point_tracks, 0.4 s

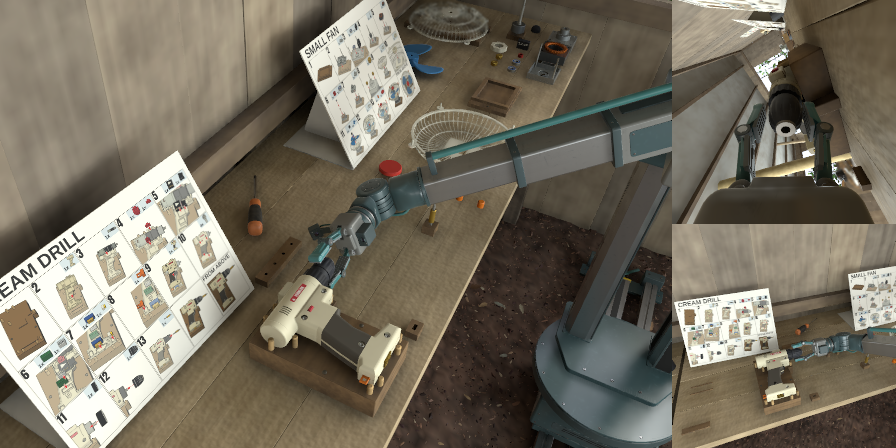R -23 83 1166, -47 58 -67, 33 82 48, 48. Base. Camera 920, 5 -74 -67
0: (351.7, 229.8, 1.246)
1: (315.8, 253.5, 1.150)
2: (328.3, 282.8, 1.182)
base: (0.000, 0.000, 0.000)

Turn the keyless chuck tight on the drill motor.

0: (351.3, 229.7, 1.247)
1: (329.9, 259.4, 1.141)
2: (314.6, 277.0, 1.191)
